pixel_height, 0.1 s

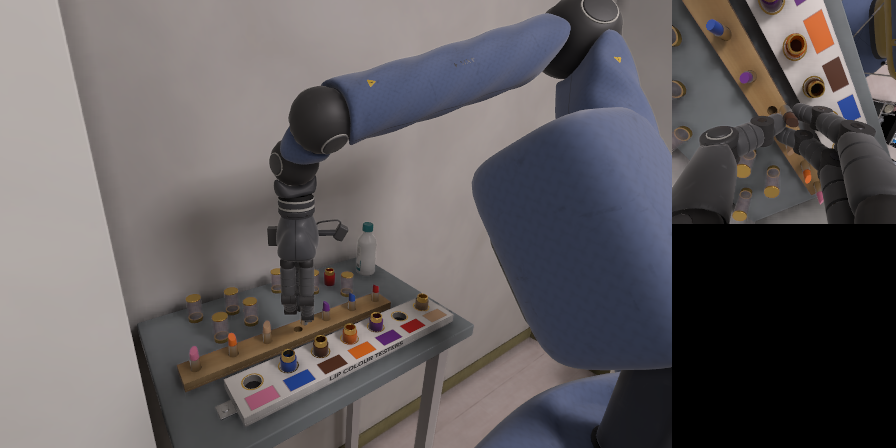R -56 385 568, 2 100 -2, 3 -2 -100, 0, tips 0 -9 175, 15 19 178, -15 0 174. Base. Camera 469, 1 37 93, 100 -2 0

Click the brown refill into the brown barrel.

R309308093496500496500t500522488i500474489m500489495 B500500500
